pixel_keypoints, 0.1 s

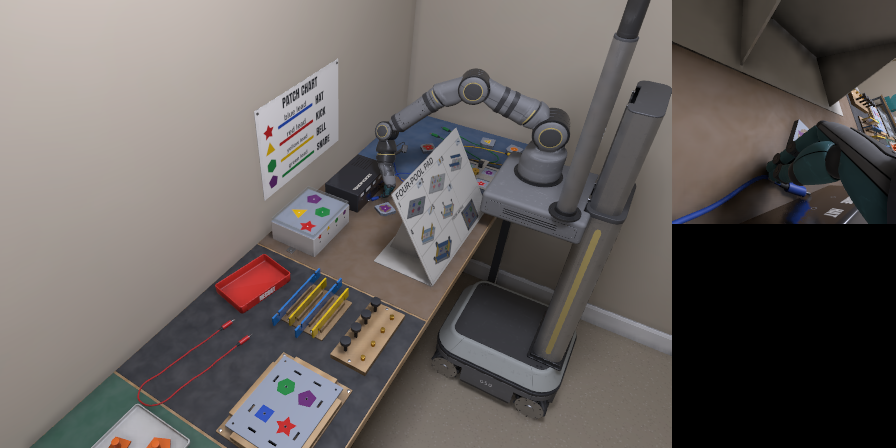R 168 -101 1798, -16 67 72, 17 74 -65, 0, tips 13 37 105, 21 40 105, 5 39 106. Base. Camera 1093, -1 -77 -64

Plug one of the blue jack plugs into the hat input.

R556416500548452500548458500t502520492i496491496m499490494 B500500500
